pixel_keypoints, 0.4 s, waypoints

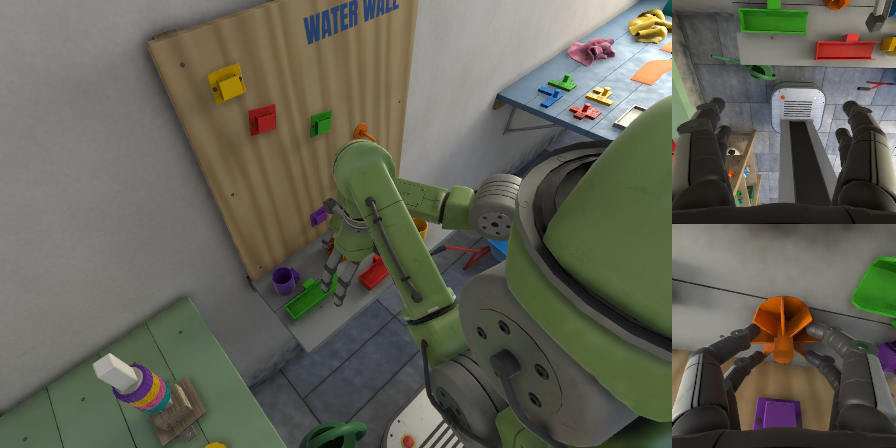R 13 48 1009, -12 55 83, -58 64 -50, 51, tips 18 -33 147, 18 33 147, -18 33 147, -18 -33 147. L 49 89 673, 5 65 76, 76 -52 39, 126, tips 18 74 147, 18 -74 147, -18 -74 147, -18 74 147. Base. Camera 1559, -5 -65 -76

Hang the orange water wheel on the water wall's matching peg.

R509494513508520505499535518t500509499i500487498m500488498r500512498 B500500500
